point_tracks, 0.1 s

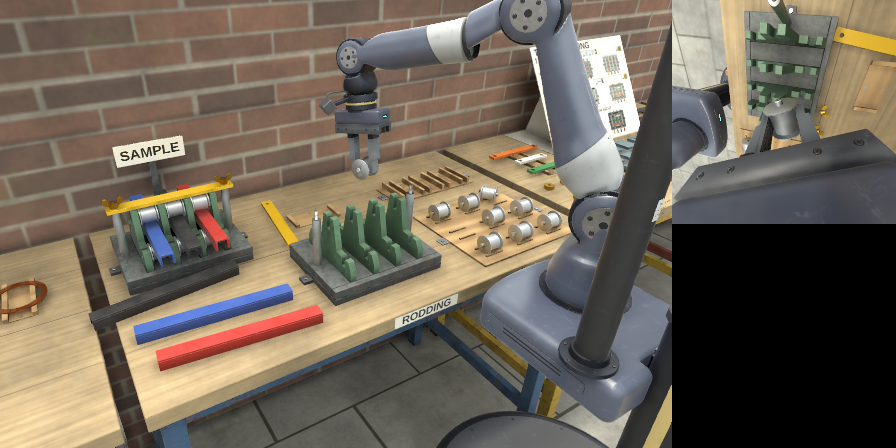R 62 -123 1078, 8 94 32, -79 -14 60, 33. Base. Camera 633, 0 -87 -50
0: (360.5, 108.3, 1.039)
1: (374.5, 166.4, 1.062)
2: (353.8, 164.6, 1.094)
base: (0.000, 0.000, 0.000)

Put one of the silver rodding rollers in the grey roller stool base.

0: (337.0, 119.9, 1.041)
1: (345.8, 177.3, 1.069)
2: (339.3, 176.5, 1.083)
